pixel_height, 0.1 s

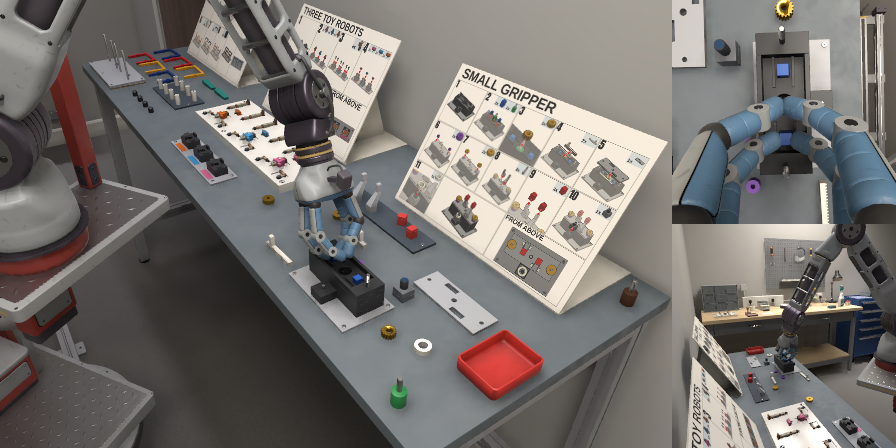R 2 550 729, 23 91 -35, -84 0 -54, 0, tips 18 -6 145, 18 6 145, -18 13 146, -18 -10 146. Camera 619, 0 56 83, 100 0 0

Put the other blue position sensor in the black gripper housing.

R337249069t500503498i500494497m500490496r500509496
